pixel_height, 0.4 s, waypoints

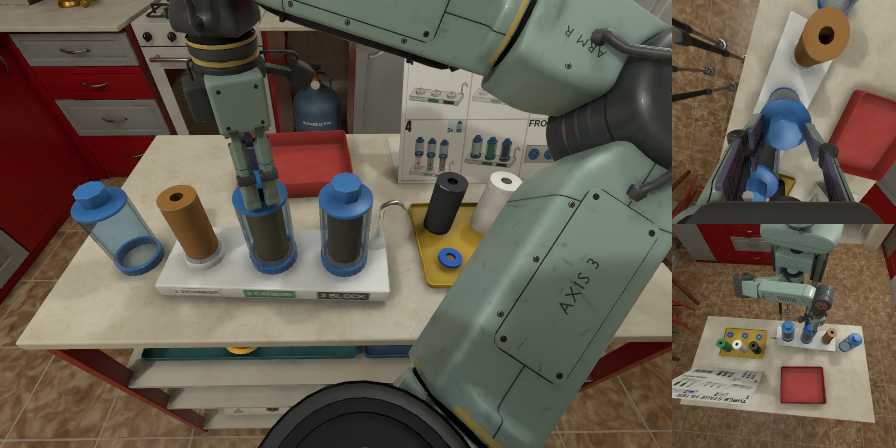R -106 266 318, 0 100 0, -37 0 93, 50. Base. Head 13 48. Camera 472, 0 74 67, 100 0 0

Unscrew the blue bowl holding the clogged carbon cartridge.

R255179206500499500480 B499500500 E499500
